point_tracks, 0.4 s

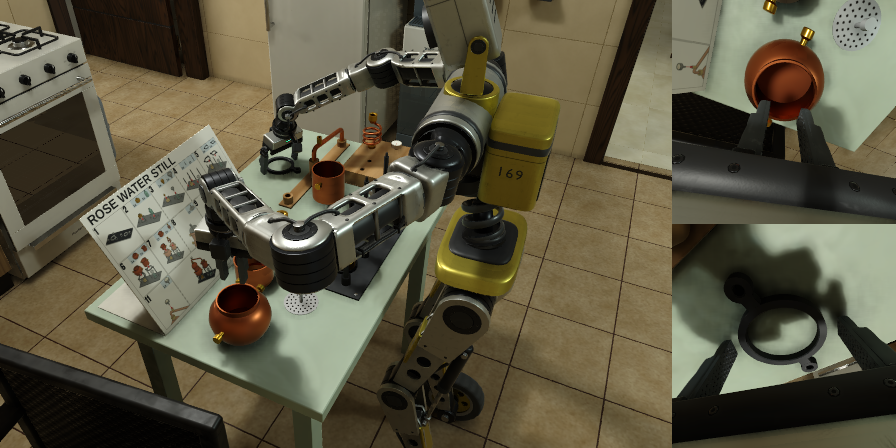R -171 -185 1736, -17 64 75, -73 42 -54, 108. L -202 100 1140, 0 78 62, 96 16 -21, 30. Base. Camera 945, 0 -78 -62
0: (282.7, 131.3, 1.647)
1: (294.7, 153.9, 1.770)
2: (261.4, 169.6, 1.701)
10: (225.3, 226.5, 1.065)
11: (244.6, 276.0, 1.135)
12: (221.1, 271.4, 1.145)
base: (0.000, 0.000, 0.000)

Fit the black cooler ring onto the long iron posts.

0: (282.7, 131.3, 1.646)
1: (290.8, 155.6, 1.761)
2: (265.8, 167.5, 1.710)
